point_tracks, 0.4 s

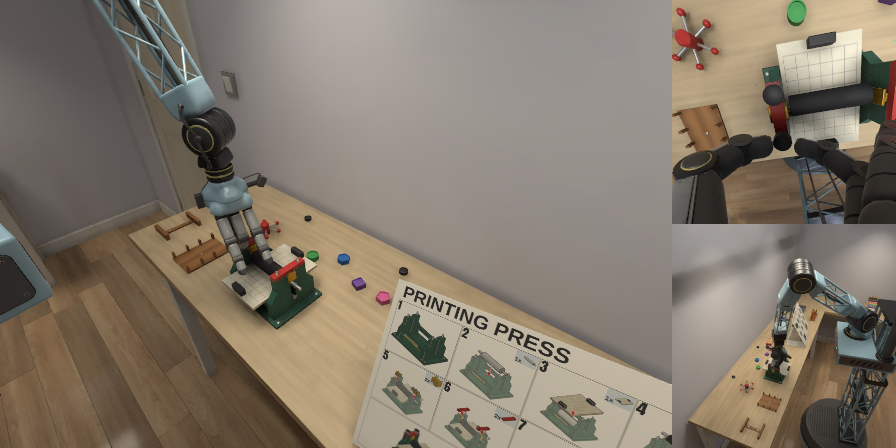R -246 42 834, 4 83 56, 55 45 -70, 24, tips 0 -25 158, 30 122 159, 0 23 160, -30 123 159. Base. Camera 640, -3 -83 -56
0: (225.8, 198.2, 0.767)
1: (233.3, 235.8, 0.850)
2: (239.5, 244.5, 0.819)
3: (0.000, -0.025, 0.158)
4: (0.030, 0.122, 0.159)
5: (0.000, 0.023, 0.160)
6: (-0.030, 0.123, 0.159)
base: (0.000, 0.000, 0.000)

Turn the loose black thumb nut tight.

0: (226.1, 198.1, 0.767)
1: (228.8, 238.6, 0.840)
2: (244.7, 241.1, 0.829)
4: (0.030, 0.126, 0.156)
5: (0.000, 0.022, 0.160)
6: (-0.030, 0.124, 0.157)
